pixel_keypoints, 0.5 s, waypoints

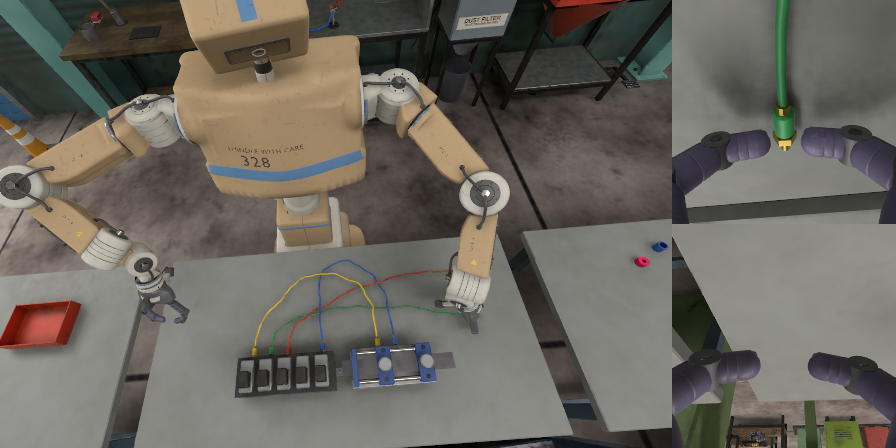R -470 280 867, 3 83 56, 99 3 -10, 28, tips 0 -22 130, 0 22 131. L 414 273 915, 46 47 75, 8 -87 49, 17, tips 0 18 129, 0 -16 129. Base. Camera 963, -6 -50 -86

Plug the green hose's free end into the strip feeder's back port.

R320601500328644500341646501t500500500i500500500 L629619513634630507635640516t500493501i500507501
